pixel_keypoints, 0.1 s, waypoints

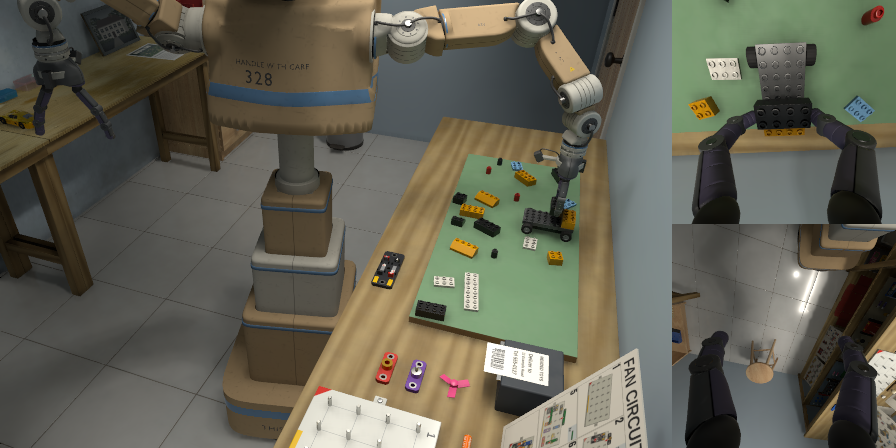R -524 -187 1131, 0 82 57, 99 7 -10, 126, tips 0 -74 146, 0 74 147. L 579 -53 1470, 0 82 57, 35 -53 77, 56, tips 0 36 146, 0 -37 146. Base. Camera 892, 0 -82 -57

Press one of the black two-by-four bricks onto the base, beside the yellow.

R223272500205357500274362500 L730418506720469502718487510t500467489i500547481 B500500500
